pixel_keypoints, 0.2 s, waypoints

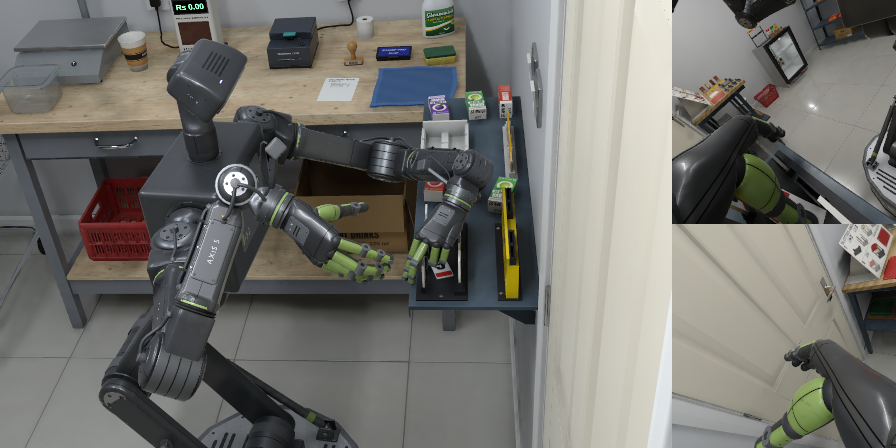R 58 16 1392, 90 4 43, 28 71 -64, 96, tips 15 -12 123, 21 106 124, 4 106 125, -13 107 122, -28 104 102. L 180 86 1833, -13 86 50, 58 -34 74, 96, tips 15 13 123, 23 -104 125, 6 -106 125, -10 -40 66, -22 -39 59. Base. Camera 1188, -10 -81 -58

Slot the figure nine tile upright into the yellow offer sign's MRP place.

R466509500525475500547555500 L598492500601551500573583500t500500500i500498500m500499500r500500500l500500500
